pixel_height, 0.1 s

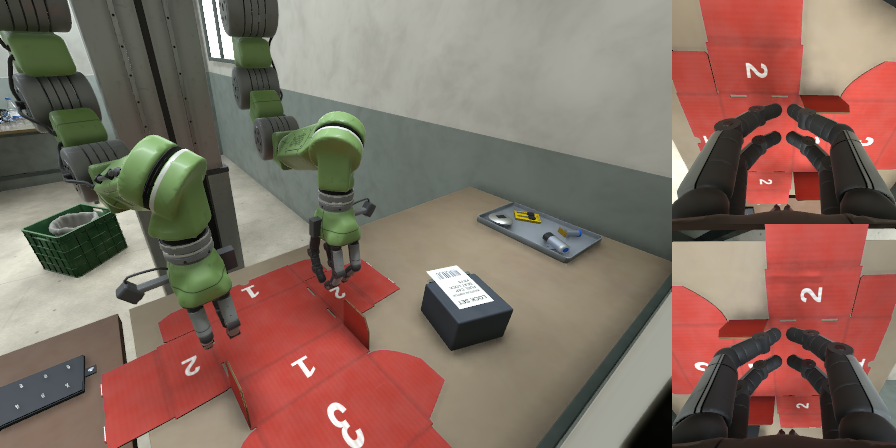R -181 382 332, 4 100 2, -59 1 81, 5, tips 18 -10 147, 18 10 147, -18 11 147, -18 -10 147. L -2 382 463, -2 100 -4, 59 -1 -81, 5, tips 18 10 147, 18 -10 147, -18 -11 146, -18 11 146. Base. Camera 488, 0 50 87, 100 -1 0

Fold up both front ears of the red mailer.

R187315102498500505499t500499500i500500500m500501500r500500500 L327256104504500497501t500501500i500500500m500500500r500501501 B500500500
